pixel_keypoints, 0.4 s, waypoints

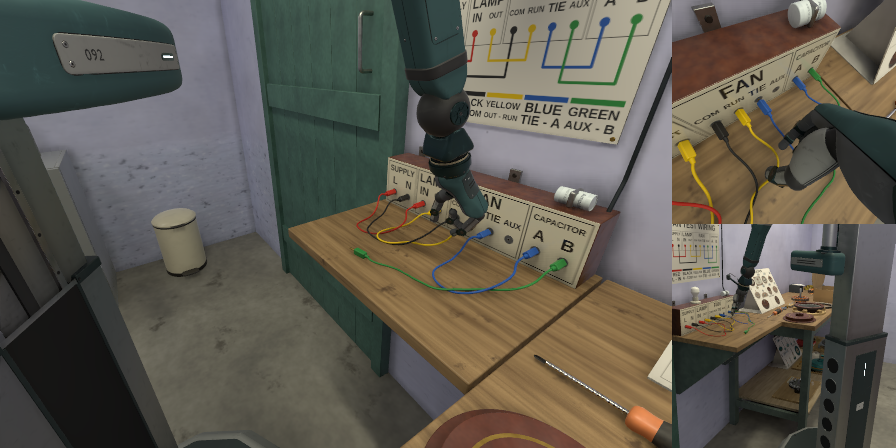R 216 0 633, -19 53 83, 76 61 -21, 17, tips 14 24 124, 15 69 126, 6 43 74. Base. Camera 368, -2 -89 -45

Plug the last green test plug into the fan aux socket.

R593432523560495498578503509t500500500i500500500m500500500
